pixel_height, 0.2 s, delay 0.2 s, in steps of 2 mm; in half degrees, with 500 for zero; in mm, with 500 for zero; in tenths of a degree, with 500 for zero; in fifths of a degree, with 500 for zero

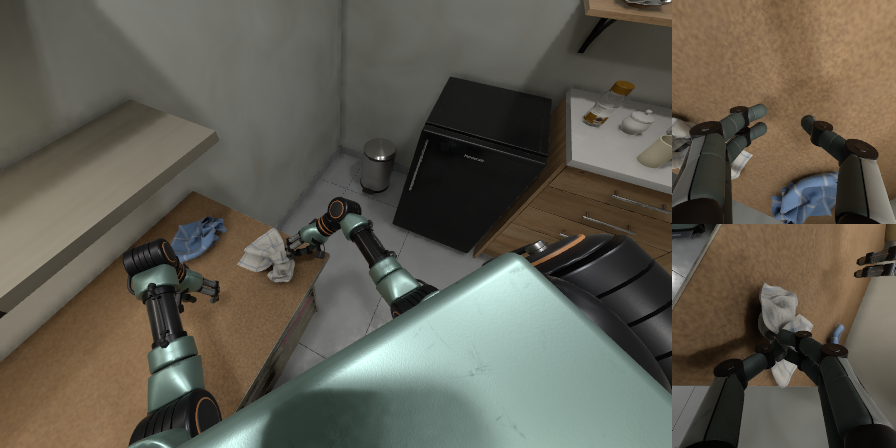R -138 705 379, -69 71 -16, -69 -71 -16, 0, tips 0 -7 145, 12 1 145, -12 4 146. L -375 702 237, 2 100 0, -98 1 -18, 38, tips 0 28 145, 12 -27 146, -12 -27 147. Base. Head -28 55. Camera 1586, 0 82 57, 100 0 0

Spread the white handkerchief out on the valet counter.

R281257440500494500500t500525485i500484491m500482490 L201297442500500500501t500500500i500500500m500500500 B505495470 E501500
